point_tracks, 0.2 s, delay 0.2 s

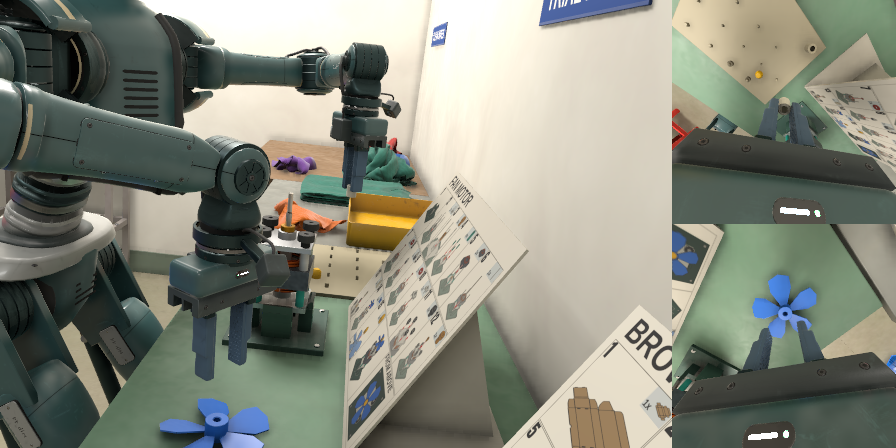R -124 146 642, -10 96 28, -60 16 -78, 36. L 29 -72 1056, -10 96 27, 51 28 -81, 17. Base. Camera 421, 11 -96 -27
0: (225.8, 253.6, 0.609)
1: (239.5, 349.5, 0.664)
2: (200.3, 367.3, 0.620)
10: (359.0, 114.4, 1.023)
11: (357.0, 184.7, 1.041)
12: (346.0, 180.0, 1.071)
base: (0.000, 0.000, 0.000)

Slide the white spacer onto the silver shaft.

0: (225.7, 252.8, 0.609)
1: (239.5, 348.8, 0.664)
2: (200.3, 366.6, 0.620)
10: (337.1, 88.9, 0.936)
11: (332.7, 165.1, 0.959)
12: (326.5, 162.7, 0.976)
